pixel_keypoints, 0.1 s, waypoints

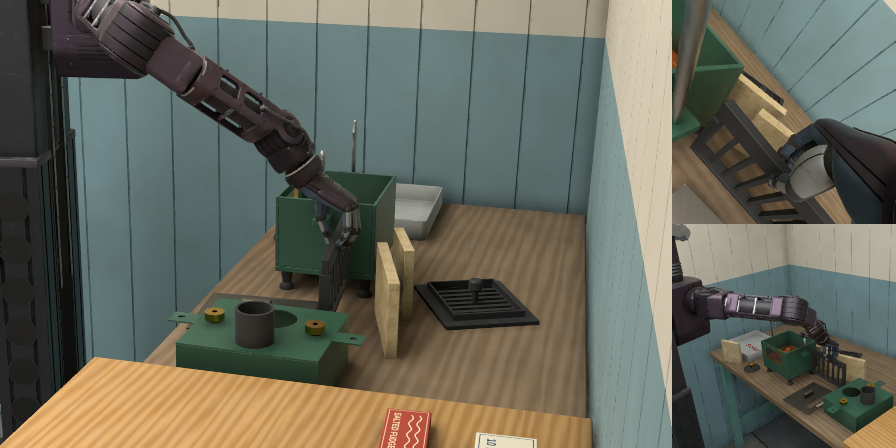R 1 28 1691, -3 95 30, 100 4 -3, 6, tips 13 30 104, 19 49 105, 4 48 105, -10 46 103, -23 45 92. Base. Camera 683, 3 -95 -30

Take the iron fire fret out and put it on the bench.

R503425502495531502506532502t498534481i497480490m499489494r501493497l501500500 B500500500
